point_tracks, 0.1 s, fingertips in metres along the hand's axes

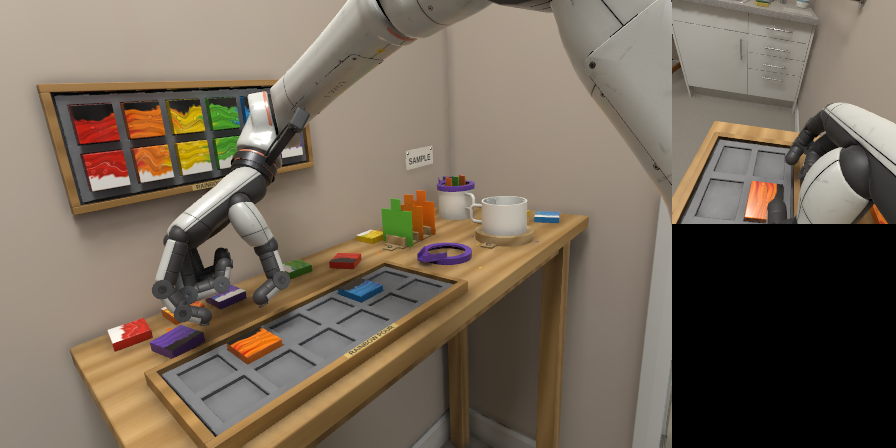R -125 112 494, 29 95 -12, -87 21 -44, 31, tips 22 30 158, 23 103 160, 9 62 106, -14 57 94, -30 55 85. Base. Camera 280, -10 -96 -26
0: (209.1, 221.2, 0.508)
1: (253.8, 307.0, 0.505)
2: (213.1, 320.0, 0.483)
3 thumb: (0.022, 0.030, 0.158)
4 index: (0.023, 0.103, 0.160)
5 middle: (0.009, 0.062, 0.106)
6 ring: (-0.014, 0.057, 0.094)
7 little: (-0.030, 0.055, 0.085)
base: (0.000, 0.000, 0.000)

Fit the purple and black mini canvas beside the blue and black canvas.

0: (206.6, 219.6, 0.516)
1: (244.7, 307.1, 0.508)
2: (203.2, 317.1, 0.493)
4 index: (0.023, 0.103, 0.159)
5 middle: (0.009, 0.062, 0.105)
